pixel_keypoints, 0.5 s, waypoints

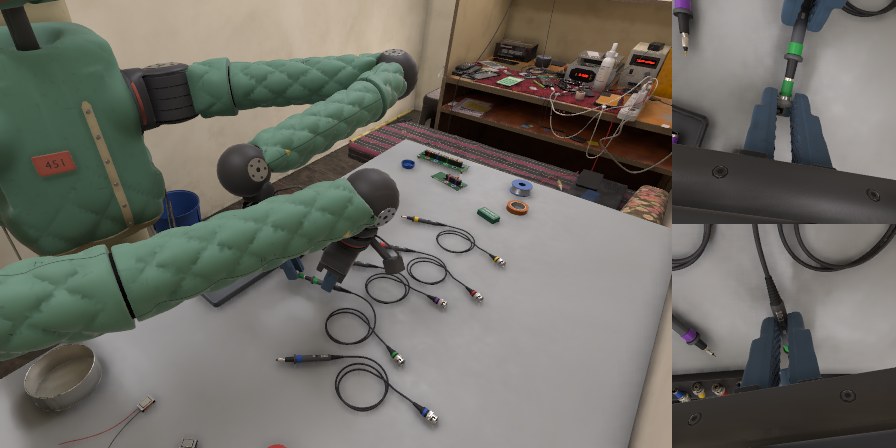R -11 104 739, -29 68 67, -41 55 -73, 8. L -78 85 762, 35 84 42, -41 54 -74, 13. Camera 563, 2 -80 -60

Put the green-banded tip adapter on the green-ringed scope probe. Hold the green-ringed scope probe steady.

R513519503494578499489589507 L429485501453570506459560494
